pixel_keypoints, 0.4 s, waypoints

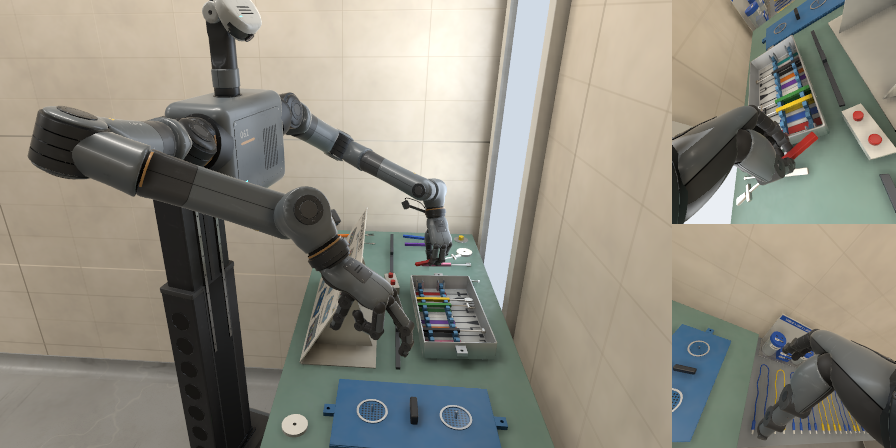R 54 172 750, 1 91 41, 89 17 -41, 96, tips 17 -13 122, 29 106 123, 6 107 125, -13 40 66. L 305 112 1514, -6 81 58, -28 -57 77, 7, tips 17 -34 123, 25 -59 124, 6 -57 124, -13 -42 57. Base. Camera 810, -1 -91 -40

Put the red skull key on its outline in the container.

R533563500499647499566677500t500500500i500500500m500500500r500500500 L599522464594563467594569471t502484495i499508497m500509496r500501501 B500500500
